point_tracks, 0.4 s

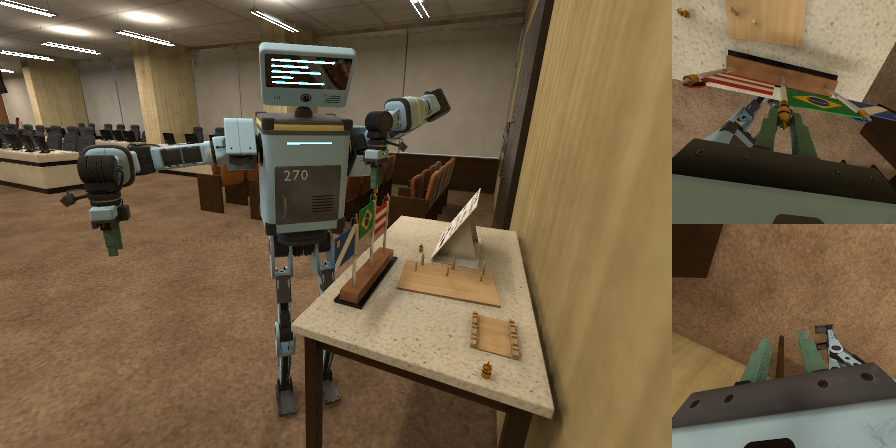R -585 64 840, -2 95 30, -36 -29 89, 38. L 137 -137 1105, -2 95 30, -44 27 -86, 20. Base. Camera 568, 2 -95 -31
0: (105.5, 203.3, 0.804)
1: (111.7, 251.3, 0.814)
2: (117.2, 243.5, 0.866)
10: (376.3, 148.5, 1.069)
11: (372.5, 184.7, 1.088)
12: (376.3, 182.9, 1.122)
base: (0.000, 0.000, 0.000)

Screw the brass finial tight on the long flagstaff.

0: (105.3, 203.3, 0.804)
1: (111.5, 251.3, 0.814)
2: (117.1, 243.5, 0.866)
10: (376.2, 148.5, 1.069)
11: (369.2, 183.9, 1.102)
12: (379.5, 183.6, 1.109)
